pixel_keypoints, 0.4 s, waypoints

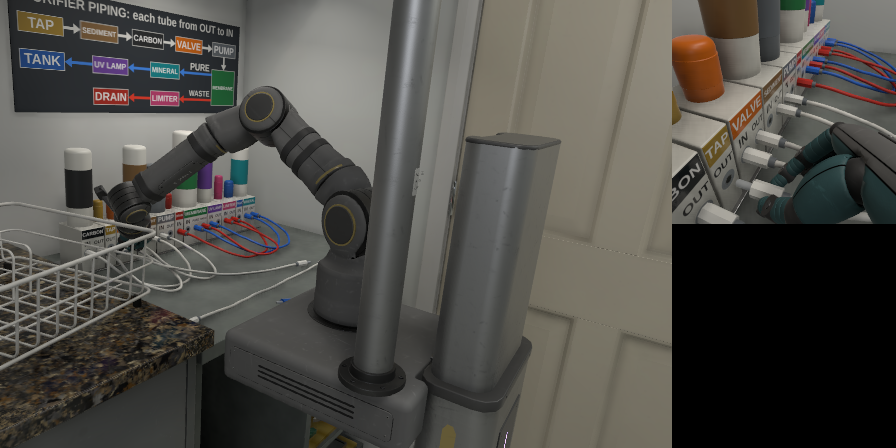R -468 59 1158, -68 61 42, 50 -4 86, 2, tips 14 29 104, 14 50 105, 5 38 52. Base. Camera 447, 9 -96 -26

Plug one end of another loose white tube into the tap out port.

R313488502283537506289536501t502516494i502483493m500501500 B500500500
